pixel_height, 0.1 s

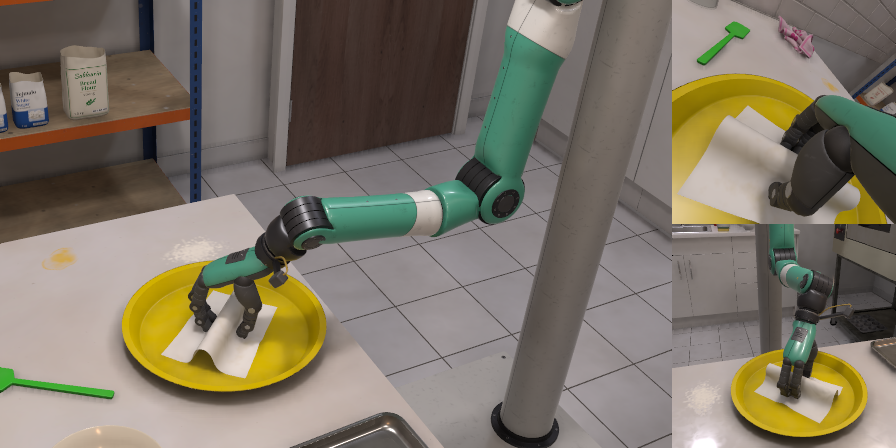R -104 1085 1294, 0 100 -1, -96 0 28, 42, tips 22 27 152, 30 89 154, 6 90 154. Camera 1109, 5 55 83, 100 -8 0

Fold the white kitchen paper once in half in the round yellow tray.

R225323024501500501483t501513498i500494500m500496500
